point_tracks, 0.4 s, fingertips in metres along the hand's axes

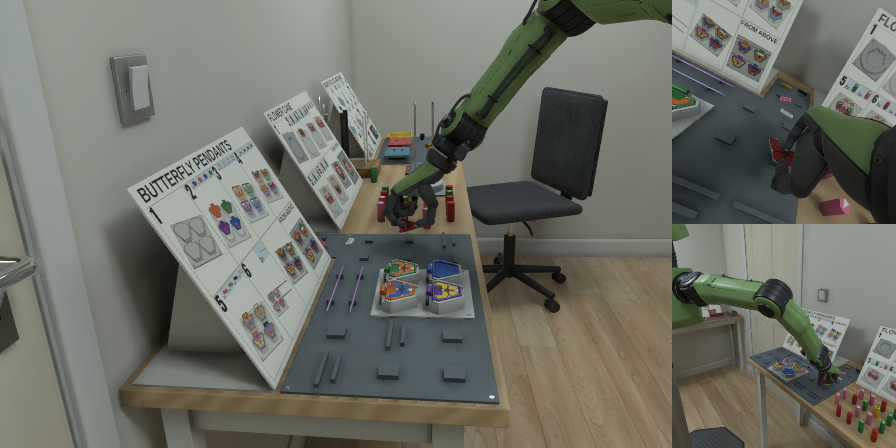R 151 10 1156, 4 98 19, -98 0 22, 10, tips 18 28 106, 18 63 108, 7 44 68, -10 41 61. Base. Camera 421, -6 -94 -32
0: (408.7, 168.9, 1.133)
1: (417.1, 228.1, 1.153)
2: (402.2, 228.0, 1.159)
3 thumb: (0.018, 0.028, 0.106)
4 index: (0.018, 0.063, 0.108)
5 middle: (0.007, 0.044, 0.068)
6 ring: (-0.010, 0.041, 0.061)
base: (0.000, 0.000, 0.000)

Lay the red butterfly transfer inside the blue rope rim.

0: (408.6, 169.7, 1.131)
1: (416.4, 228.9, 1.150)
2: (402.6, 228.9, 1.156)
3 thumb: (0.018, 0.029, 0.106)
4 index: (0.019, 0.060, 0.107)
5 middle: (0.007, 0.044, 0.069)
